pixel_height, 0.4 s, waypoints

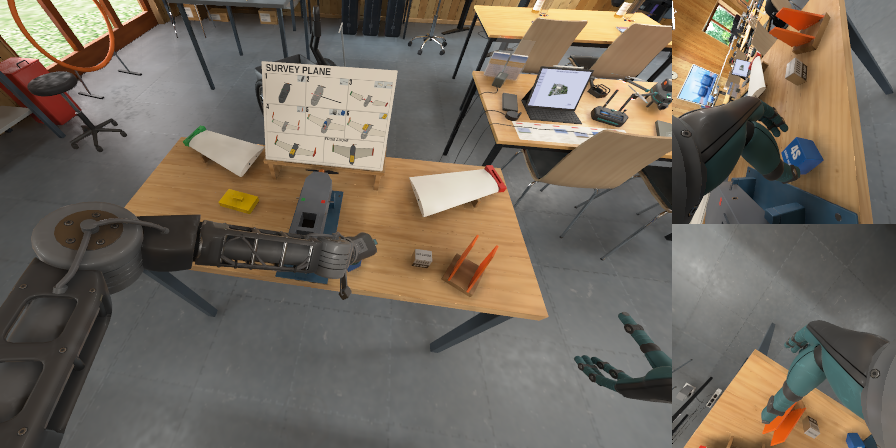R 527 529 93, 11 50 86, -7 86 -50, 96, tips 15 -12 123, 21 106 124, 4 106 125, -13 107 122. L 54 642 340, -17 93 33, -89 0 -46, 60, tips 15 -10 124, 24 -85 125, 6 -84 125, -10 -40 66. Base. Head 8 55. Camera 718, 0 82 57, 100 0 0

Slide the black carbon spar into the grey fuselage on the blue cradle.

R608341189t500500500i500500500r500500500 L350256039500501499501t500500500i500500500m501500500r500500500 B500500500
